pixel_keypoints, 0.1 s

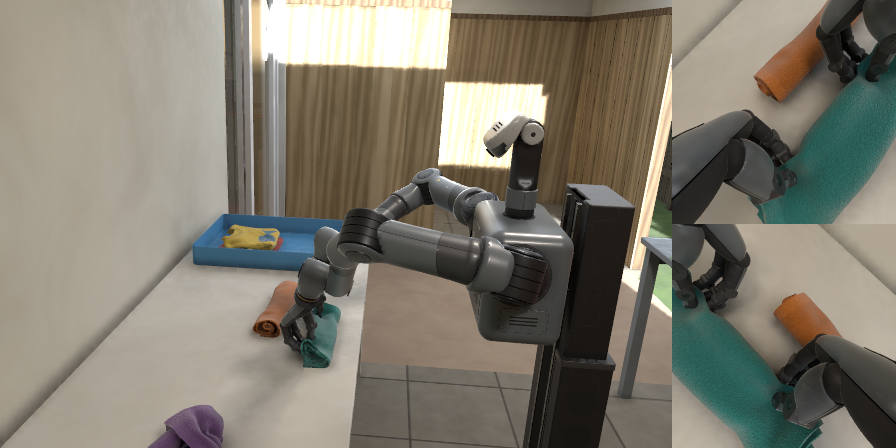R -58 266 1717, 30 92 24, -94 33 -6, 3, tips 18 41 122, 25 61 125, 6 60 125, -13 55 122. L -77 316 1558, 32 92 24, 87 -18 -46, 5, tips 18 -38 123, 25 -60 125, 6 -59 125, -13 -53 121. Base. Camera 1605, 3 -95 -30

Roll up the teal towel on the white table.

R469574520483626520479629521t504527486i498479491m500490495r500498499 L457610522475668523469669520t503469484i498522491m500511495r500500500 B500500500
